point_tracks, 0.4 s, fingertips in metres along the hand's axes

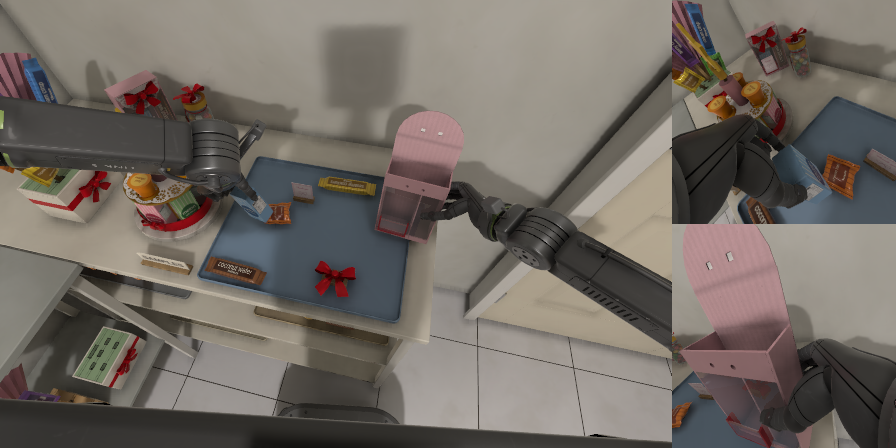R 176 -37 620, -80 13 59, 30 -76 57, 42, tips 14 11 105, 17 66 106, 4 66 106, -10 66 103, -23 61 92. L -180 -61 621, 31 42 85, 83 32 -46, 27, tips 13 -11 105, 13 -64 105, 5 -38 53, -9 -35 47, -18 -35 43. Base. Head 3 56. Camera 629, 0 -56 -83
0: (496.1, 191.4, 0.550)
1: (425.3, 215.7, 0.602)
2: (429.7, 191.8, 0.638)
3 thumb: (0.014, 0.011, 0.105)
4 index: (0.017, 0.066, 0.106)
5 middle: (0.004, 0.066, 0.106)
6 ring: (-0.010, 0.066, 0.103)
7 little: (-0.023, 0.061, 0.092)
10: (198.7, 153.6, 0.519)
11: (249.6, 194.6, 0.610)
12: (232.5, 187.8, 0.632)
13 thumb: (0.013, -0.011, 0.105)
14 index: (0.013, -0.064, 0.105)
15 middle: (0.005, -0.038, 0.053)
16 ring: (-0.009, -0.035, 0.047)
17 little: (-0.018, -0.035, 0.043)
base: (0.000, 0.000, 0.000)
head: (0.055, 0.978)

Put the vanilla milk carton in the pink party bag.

0: (496.1, 191.4, 0.549)
1: (425.8, 212.7, 0.606)
2: (429.1, 194.5, 0.633)
3 thumb: (0.016, 0.042, 0.097)
4 index: (0.017, 0.049, 0.102)
5 middle: (0.004, 0.056, 0.103)
6 ring: (-0.010, 0.062, 0.102)
7 little: (-0.022, 0.061, 0.092)
10: (202.1, 153.2, 0.514)
11: (258.3, 182.2, 0.610)
12: (245.4, 182.6, 0.624)
13 thumb: (0.014, -0.023, 0.104)
14 index: (0.014, -0.053, 0.103)
17 little: (-0.018, -0.034, 0.043)
